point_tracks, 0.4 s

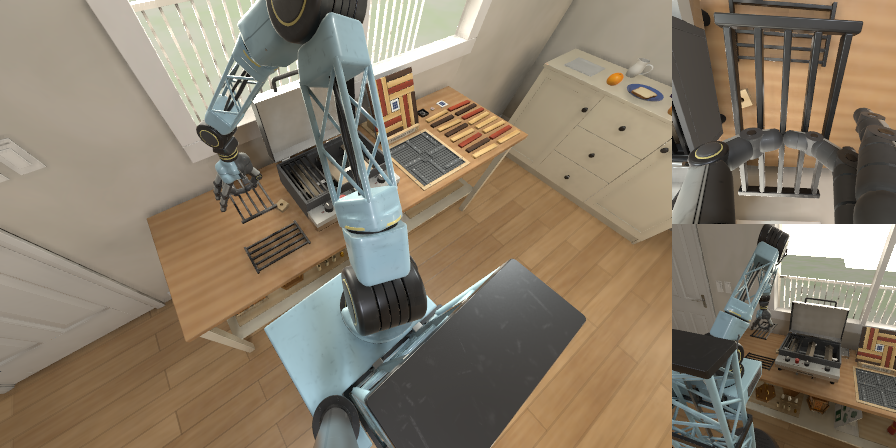R -344 -126 946, -3 51 86, -83 47 -31, 0, tips 0 -14 159, 30 99 175, 0 9 161, -30 95 176. Base. Camera 956, 0 -53 -85
0: (234.0, 167.3, 0.843)
1: (246.5, 188.5, 0.949)
2: (241.5, 190.8, 0.943)
3: (0.000, -0.014, 0.159)
4: (0.030, 0.099, 0.175)
5: (0.000, 0.009, 0.161)
6: (-0.030, 0.095, 0.176)
base: (0.000, 0.000, 0.000)

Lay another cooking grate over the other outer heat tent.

0: (265.4, 160.4, 0.858)
1: (274.4, 182.0, 0.964)
2: (269.7, 184.2, 0.958)
3: (0.000, 0.005, 0.144)
5: (0.000, -0.020, 0.137)
6: (-0.030, 0.096, 0.175)
